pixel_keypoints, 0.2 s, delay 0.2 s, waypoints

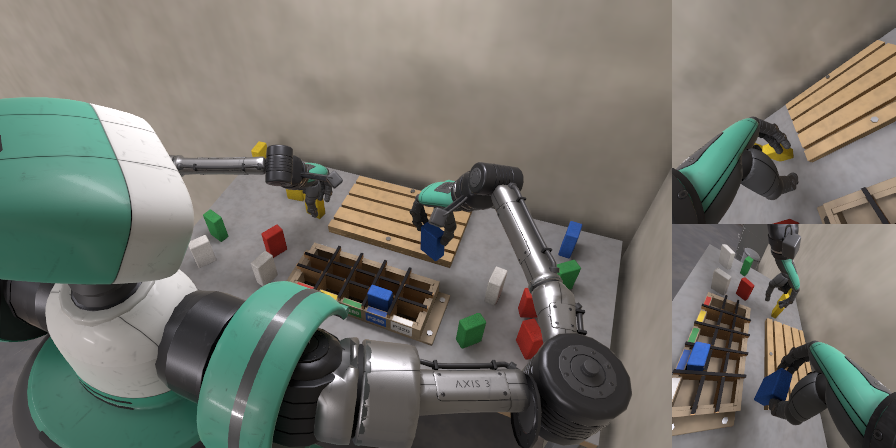R 189 14 950, 10 67 74, -60 -55 58, 40, tips 15 18 124, 24 74 125, 6 74 125, -10 41 57, -22 41 52. L -38 -45 1106, 8 68 73, -36 70 -62, 37, tips 14 -21 124, 24 -73 125, 6 -73 125, -10 -40 66, -21 -39 59. Base. Camera 882, -8 -68 -73

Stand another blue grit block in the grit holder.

R554478476565549487543538469t501513498i499494499m500494498r499501499l500501499 L454369567457439566466419560t500500500i500500500m500500500r500500499l500500500 B500500500
